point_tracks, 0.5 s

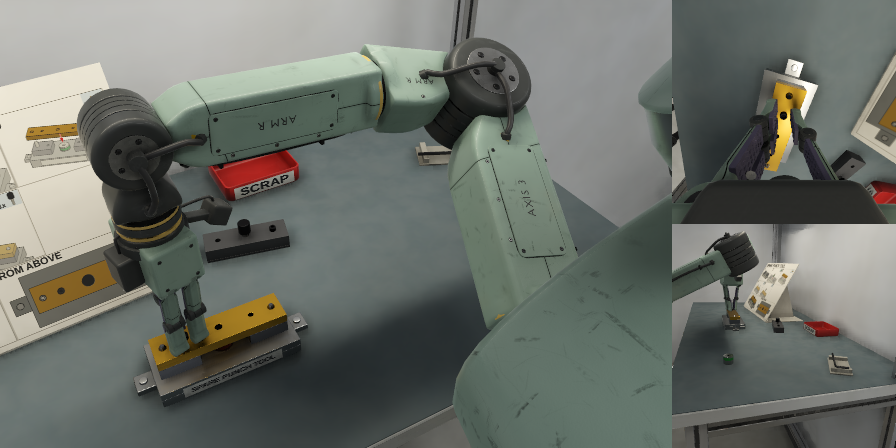R -174 115 674, 3 77 64, -68 -45 58, 16. Base. Camera 587, -2 -77 -64
0: (156.0, 246.5, 0.597)
1: (188.2, 335.2, 0.664)
2: (171.1, 317.4, 0.684)
base: (0.000, 0.000, 0.000)

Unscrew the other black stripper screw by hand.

0: (156.3, 246.0, 0.598)
1: (184.4, 330.8, 0.669)
2: (174.9, 320.9, 0.680)
